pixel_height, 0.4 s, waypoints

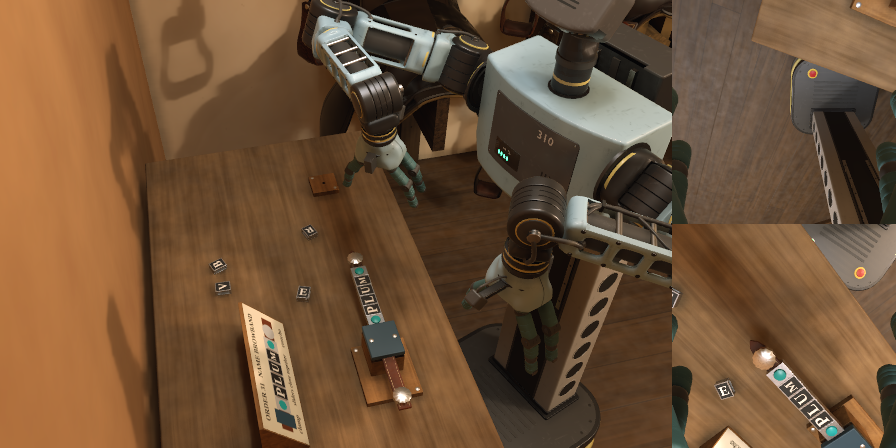R 75 854 982, 9 98 18, 90 0 -44, 112, tips 19 -66 131, 19 67 131, -19 66 131, -19 -66 131. L 232 802 613, 0 100 0, -54 0 84, 112, tips 19 66 131, 19 -66 131, -19 -66 131, -19 66 131. Base. Camera 1071, -1 70 72, 100 1 0

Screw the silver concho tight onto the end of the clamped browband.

done
